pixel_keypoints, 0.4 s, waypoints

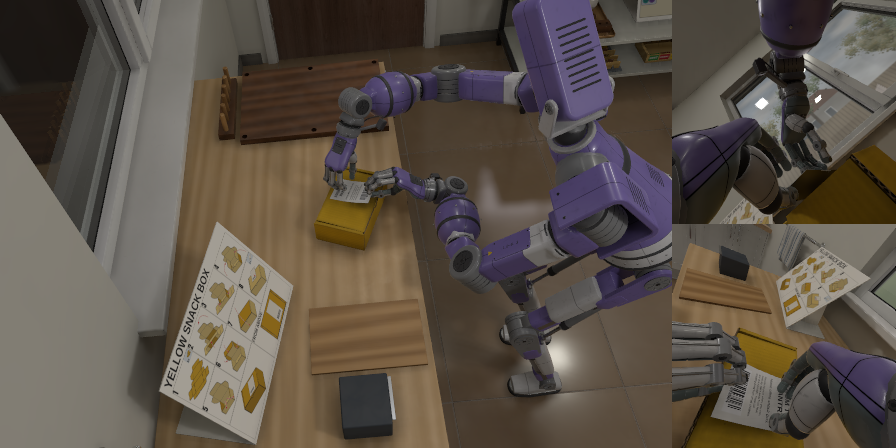R 31 -119 1749, 16 60 79, -60 69 -40, 27, tips 15 26 124, 21 68 125, 4 68 126, -12 69 121. L 98 -94 1722, -90 34 26, 42 61 67, 21, tips 15 -29 124, 21 -65 125, 4 -65 125, -13 -65 121. Base. Camera 1429, -7 -60 -80

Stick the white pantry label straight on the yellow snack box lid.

R504401510516434510504454509t500499500i500500500m500500500 L576424500539456502531439499t499501501i500500500m500500500r500500500 B500500500
